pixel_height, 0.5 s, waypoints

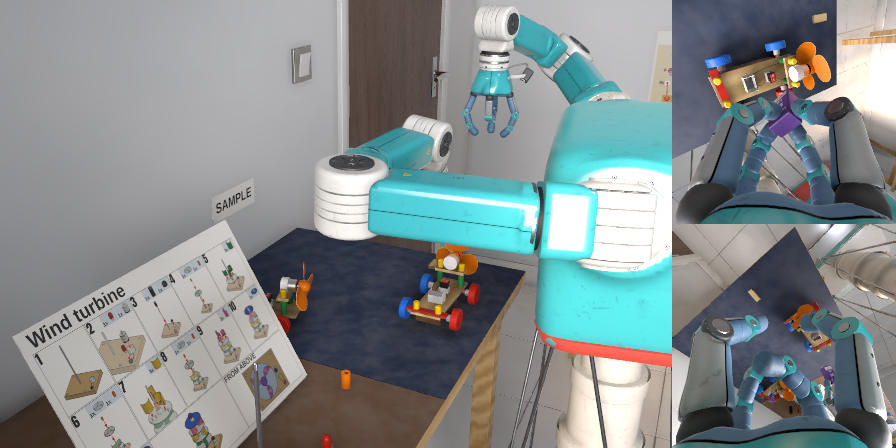R 311 359 1410, 0 100 -1, -32 -1 -95, 0, tips 0 -28 123, 28 0 123, 0 -17 85, -28 0 123. L 180 476 1209, 17 85 49, -18 -46 87, 19, tips 0 18 122, 12 0 123, 0 -15 122, -12 0 122. Base. Camera 689, 0 37 93, 100 1 0

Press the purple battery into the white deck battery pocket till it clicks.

R488130331500500500501t500501500i500500500m500500500r501500501 L436225199497537523485t500471479i462500464m500541463r537500466 B500500500
